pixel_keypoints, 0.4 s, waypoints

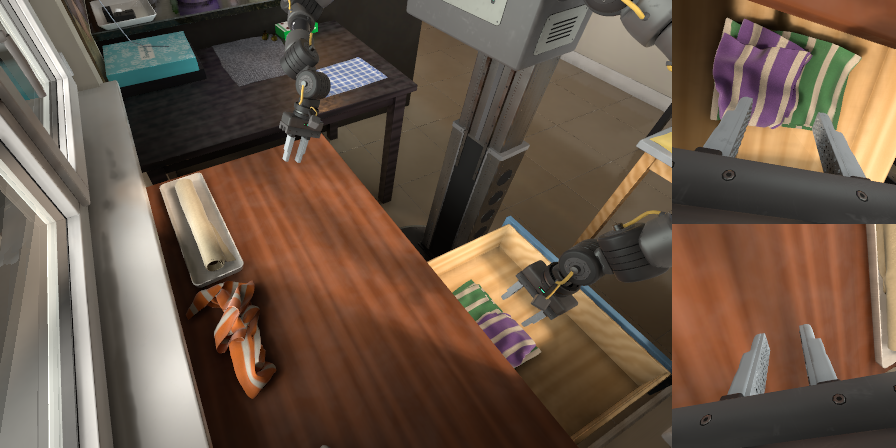R -126 -194 1086, -31 85 42, -78 2 -62, 31. L 419 194 862, -25 59 77, -45 -77 45, 60. Camera 1606, -1 -65 -76

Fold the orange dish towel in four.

R467339500463400500448398500 L716580473669597475691639477
